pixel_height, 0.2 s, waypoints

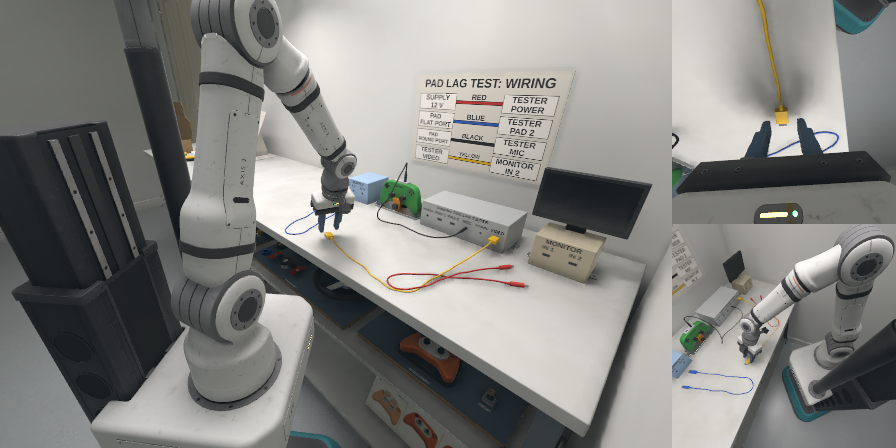R -28 393 807, -14 94 31, -92 -1 -39, 37. Base. Camera 434, -1 43 90, 100 2 0

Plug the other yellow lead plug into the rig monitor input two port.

R328229028500501500500 B500500500
